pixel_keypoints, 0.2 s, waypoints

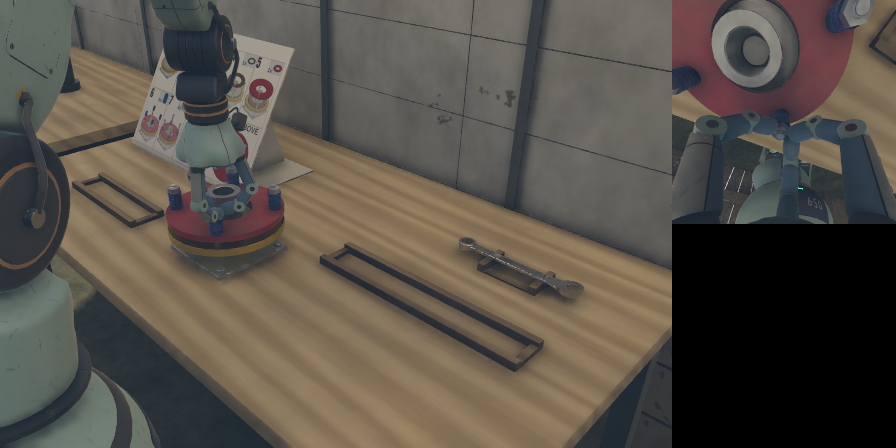R -177 -14 937, 0 88 48, 65 36 -66, 12, tips 0 -16 133, 8 9 130, -6 13 132. Base. Camera 544, 0 -88 -48

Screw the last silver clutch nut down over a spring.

R370372501376482496382489504t501517488i486495490m508472479 B500500500
